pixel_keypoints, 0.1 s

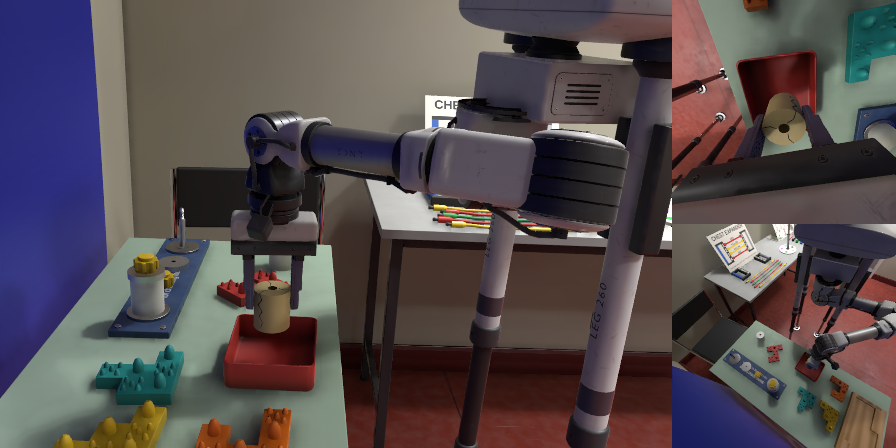R -88 103 862, -6 95 32, -99 -2 -12, 49. Base. Camera 477, 5 -95 -32

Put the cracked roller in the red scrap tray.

R438493502458616502414616503 B500500500
